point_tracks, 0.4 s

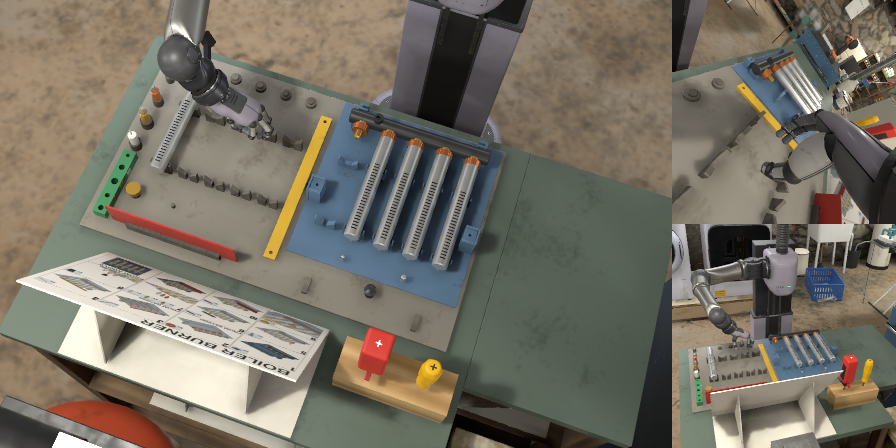R -155 -171 1418, -2 39 92, 94 32 -12, 37, tips 12 14 104, 20 64 105, 5 64 105, -8 34 55. Base. Camera 1344, 3 -39 -92
0: (241.8, 89.4, 1.308)
1: (232.7, 121.5, 1.421)
2: (262.7, 131.5, 1.414)
3: (0.012, 0.014, 0.104)
4: (0.020, 0.064, 0.105)
5: (0.005, 0.064, 0.105)
6: (-0.008, 0.034, 0.055)
base: (0.000, 0.000, 0.000)

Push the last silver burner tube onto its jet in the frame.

0: (176.9, 68.2, 1.332)
1: (172.4, 101.1, 1.445)
2: (201.9, 110.8, 1.439)
3: (0.012, 0.013, 0.104)
5: (0.005, 0.065, 0.105)
6: (-0.008, 0.034, 0.054)
